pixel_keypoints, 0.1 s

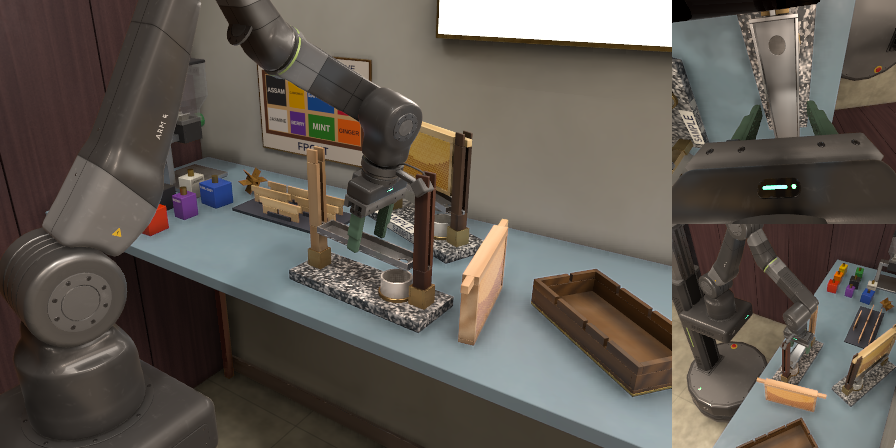R 55 23 1072, -14 84 52, -66 32 -69, 65. Camera 563, -2 -92 -40

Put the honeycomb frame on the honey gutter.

R547402489553484488520505492
